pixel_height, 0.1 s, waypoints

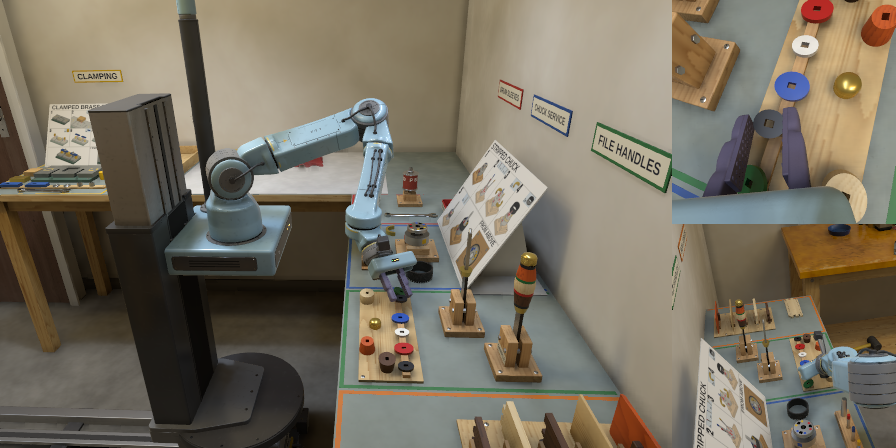R 114 546 843, 31 57 -76, -93 0 -38, 27. Base. Camera 592, -1 41 91, 100 2 0

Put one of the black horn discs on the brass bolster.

R411273116500451500494 B500500500
